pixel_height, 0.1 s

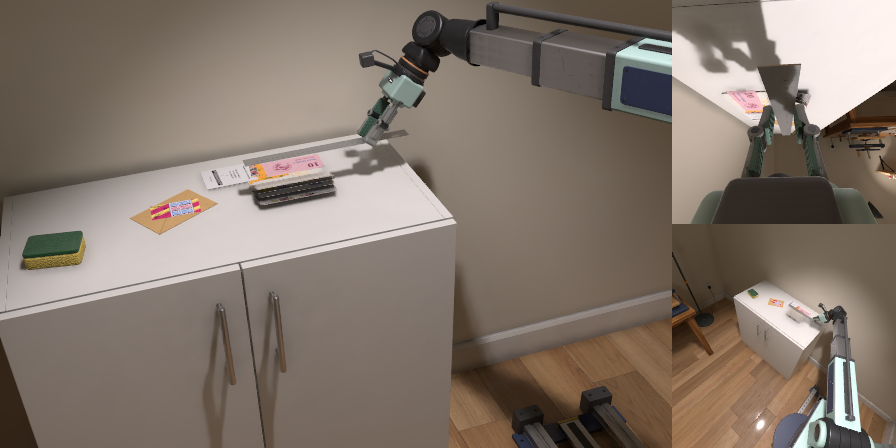R 33 679 1426, -58 79 -18, 29 0 -96, 25. Base. Camera 770, -3 53 85, 100 5 0

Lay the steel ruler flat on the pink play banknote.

R348129083501501500475 B500500500
